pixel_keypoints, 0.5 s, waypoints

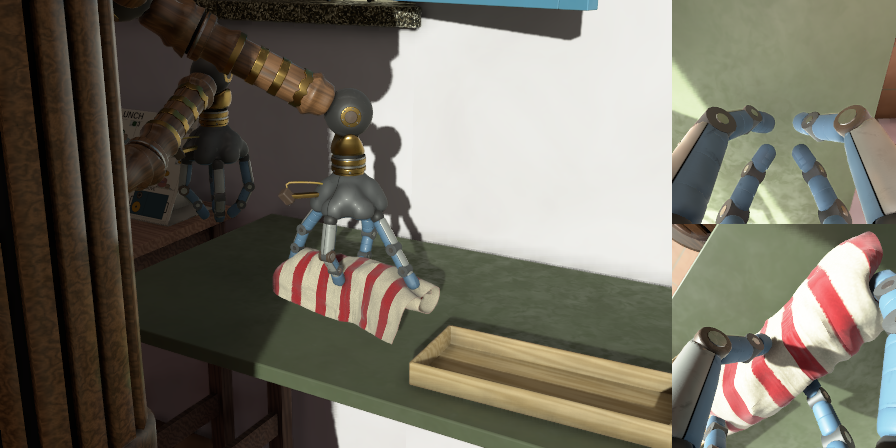R 23 81 1525, 1 95 31, 55 -27 79, 47, tips 0 -32 180, 118 0 175, 1 35 181, -128 0 172. L -243 -29 1772, 1 95 31, -98 7 -20, 35, tips 0 27 179, 27 0 179, 0 -27 179, -28 0 179. Base. Camera 675, -1 -95 -31

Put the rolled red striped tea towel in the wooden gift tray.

R570466457563573464577557457t500534480i498500502m499453470r498500498 L379393500371479500394476500t500500500i501500500m500500500r500500500
